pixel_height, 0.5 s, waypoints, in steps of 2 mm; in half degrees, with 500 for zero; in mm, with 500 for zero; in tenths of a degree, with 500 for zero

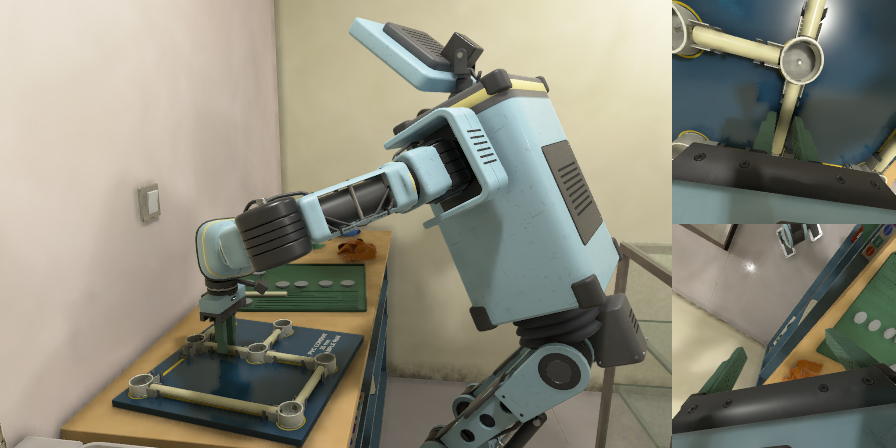R 287 243 1478, 0 100 0, -77 0 -63, 110. L -243 488 953, 0 100 -2, -31 -2 -95, 23. Base. Camera 1249, 0 23 97, 100 2 0

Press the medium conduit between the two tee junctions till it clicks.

R429188503 L225338387 B500500500
